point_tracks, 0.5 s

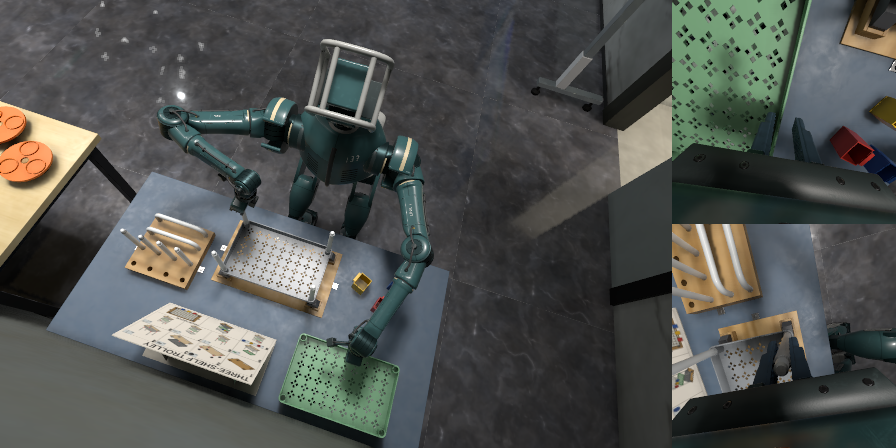R -335 -60 1196, -35 31 88, 30 -85 42, 16. L 55 416 1137, -11 40 91, 31 -86 42, 26. Base. Camera 1949, 10 -41 -91
0: (243.6, 192.7, 1.090)
1: (237.5, 210.3, 1.189)
2: (241.8, 201.9, 1.204)
10: (357.4, 344.5, 1.028)
11: (353.3, 340.6, 1.147)
12: (349.4, 354.3, 1.128)
base: (0.000, 0.000, 0.000)

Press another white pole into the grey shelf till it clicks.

0: (244.4, 194.7, 1.103)
1: (239.2, 210.1, 1.204)
2: (241.6, 205.4, 1.213)
10: (357.4, 344.5, 1.028)
11: (353.2, 340.5, 1.147)
12: (349.3, 354.3, 1.128)
